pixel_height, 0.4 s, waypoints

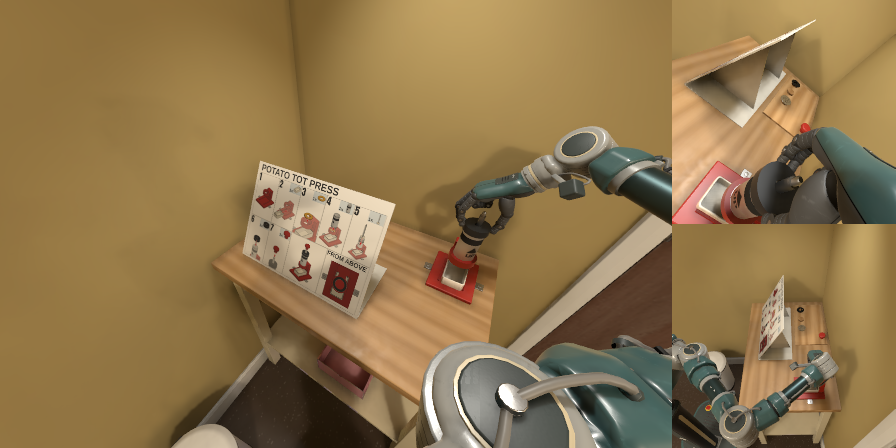R 340 362 434, 0 100 0, -86 0 52, 51, tips 14 11 124, 23 77 125, 6 77 125, -10 43 56, -22 42 51. Base. Camera 560, 0 64 77, 100 0 0

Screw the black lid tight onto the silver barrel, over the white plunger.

R477224198500565500486t501523496i499491499m500491498r500499500l500500500 B500500500
